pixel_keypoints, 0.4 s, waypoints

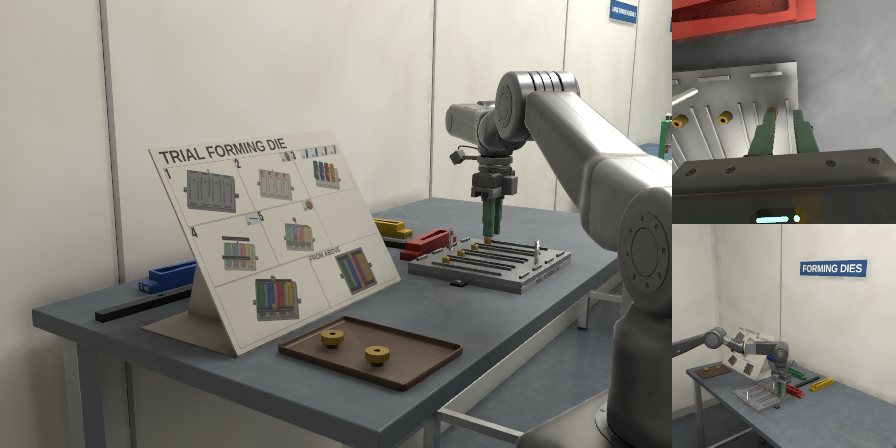R 320 12 1425, 0 98 21, 59 -17 79, 21. Base. Camera 358, 0 -98 -21

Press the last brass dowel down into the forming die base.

R656435502648524500659517504 B500500500
